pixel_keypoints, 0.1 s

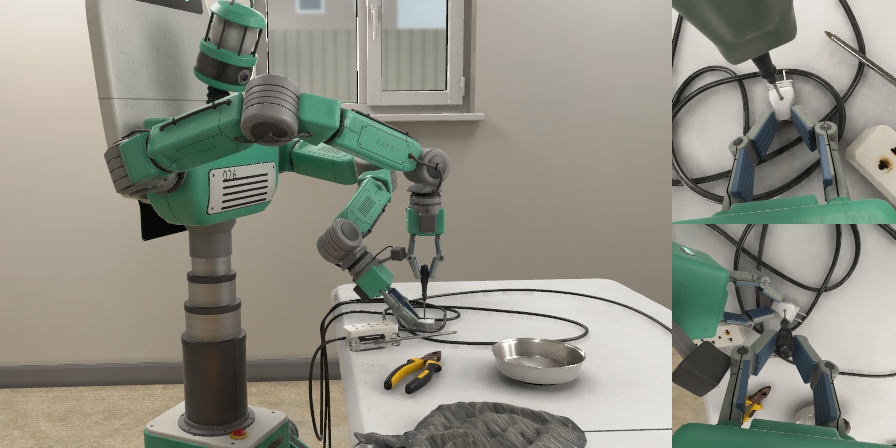R 180 99 1430, 1 99 15, 100 -1 -2, 16. L 156 193 1454, 69 73 -4, -22 15 -96, 17. Base. Camera 1168, -1 -99 -15

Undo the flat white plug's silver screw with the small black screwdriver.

R588486500582574495593572505 L534575500573642502575635498 B500500500
